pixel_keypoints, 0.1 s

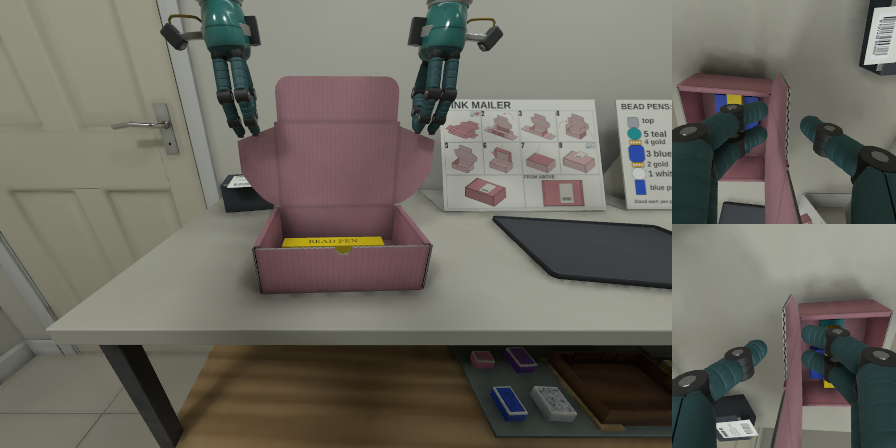R 145 -172 402, -7 87 49, 1 49 -87, 28, tips 0 -23 145, 12 22 147, -12 22 146. L -141 -162 388, 7 87 49, -10 -49 87, 27, tips 0 22 145, 12 -21 147, -12 -22 146. Base. Head 0 25. Camera 1052, 0 -91 -42

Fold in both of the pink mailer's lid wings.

R602238519578363507585369527t500505500i500495500m500496500 L395238521418368508414373530t500495500i500505500m500504500 B500500500
